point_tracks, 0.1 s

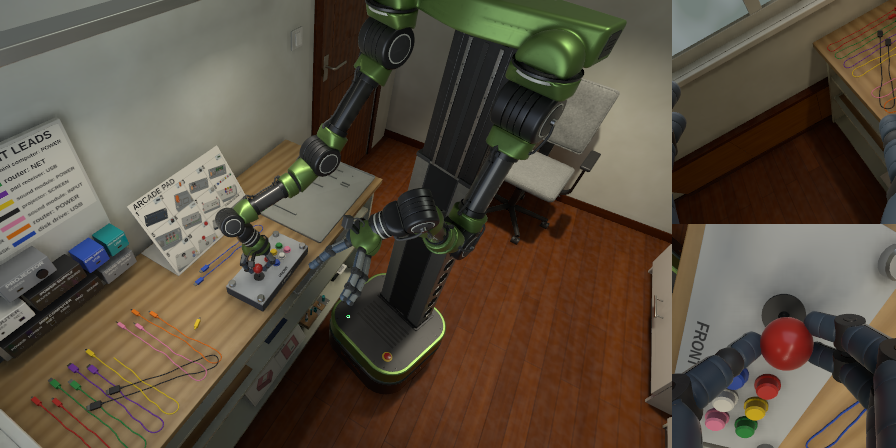R -266 150 1350, -8 68 73, -100 -3 -8, 26, tips 0 -22 145, 12 21 146, -12 22 146. L -11 118 850, -64 76 -6, -51 -36 78, 126, tips 0 75 145, 12 -75 147, -12 -74 146. Base. Camera 1184, 7 -69 -72
0: (255.0, 244.1, 1.263)
1: (264.2, 266.8, 1.352)
2: (250.6, 266.6, 1.348)
3: (0.000, -0.022, 0.145)
4: (0.012, 0.021, 0.146)
5: (-0.012, 0.022, 0.146)
10: (365.3, 235.1, 0.858)
11: (313.9, 262.7, 0.907)
12: (347.9, 294.8, 0.793)
13: (0.000, 0.075, 0.145)
14: (0.012, -0.075, 0.147)
15: (-0.012, -0.074, 0.146)
base: (0.000, 0.000, 0.000)

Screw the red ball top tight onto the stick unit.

0: (254.7, 244.0, 1.263)
1: (260.9, 269.3, 1.343)
2: (254.2, 264.7, 1.355)
3: (0.000, -0.014, 0.143)
4: (0.012, 0.016, 0.145)
5: (-0.012, 0.015, 0.145)
10: (365.4, 235.2, 0.858)
11: (314.0, 262.7, 0.907)
12: (348.1, 294.9, 0.793)
14: (0.012, -0.074, 0.147)
